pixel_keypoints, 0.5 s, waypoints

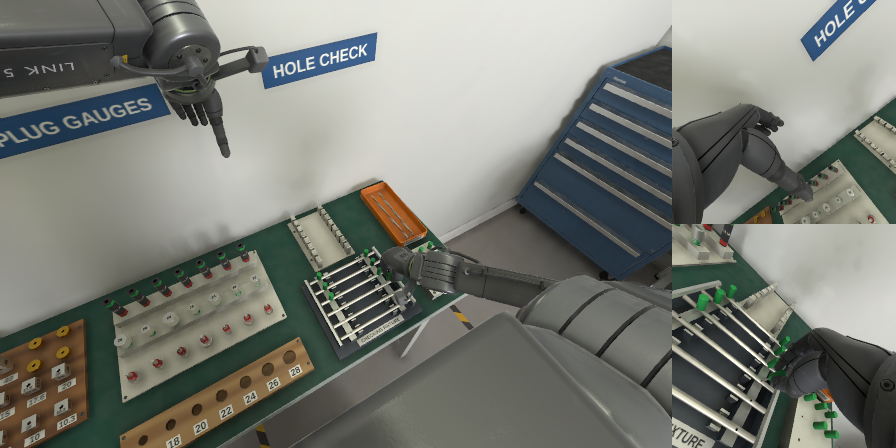R 131 125 726, -1 57 82, -50 -71 49, 5, tips 13 29 104, 17 48 104, 3 46 105, -8 34 55, -18 33 50. L -188 -143 467, 0 62 78, 48 69 -55, 81, tips 13 10 103, 18 -89 104, 3 -90 105, -11 -90 102, -24 -88 86. Base. Head -29 52. Camera 1556, 0 -62 -79

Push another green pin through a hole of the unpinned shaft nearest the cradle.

R559542504553581507549573502t500506498i500497499m500498499r500500500l500500500 L350242500 B500500500
